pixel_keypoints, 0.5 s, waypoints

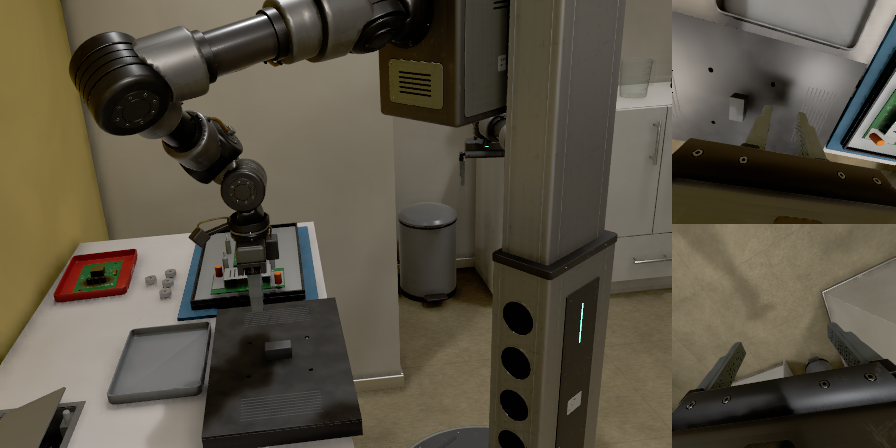R 423 -124 1906, 6 93 37, -99 1 13, 110. L -136 130 1158, 6 93 37, -11 -36 93, 32. Base. Camera 645, -6 -93 -37

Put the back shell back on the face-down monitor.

R647373500669433500623434500 L432556445439642449440667447 B500500500
